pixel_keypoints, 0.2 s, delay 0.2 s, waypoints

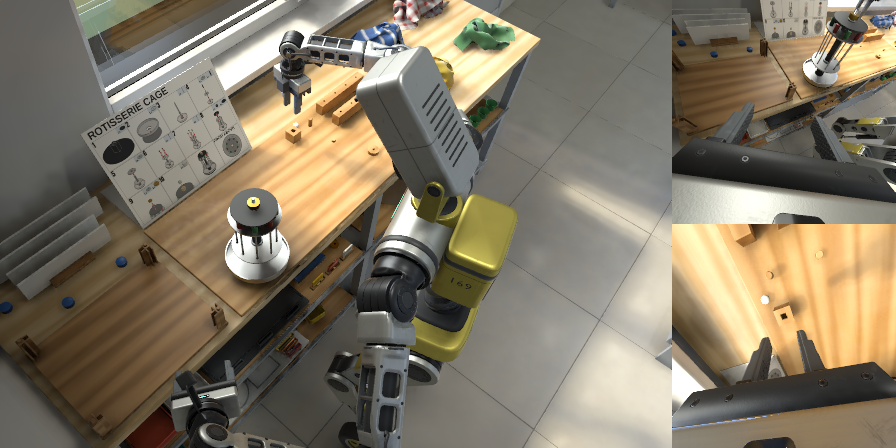R -130 -350 1624, -7 59 81, 68 62 -39, 36. L -249 282 1039, -26 -32 91, 96 -17 21, 80. Base. Camera 1276, 7 -58 -81

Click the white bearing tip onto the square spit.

R459278545452318542466331544 L371780500395712500341730500 B500500500
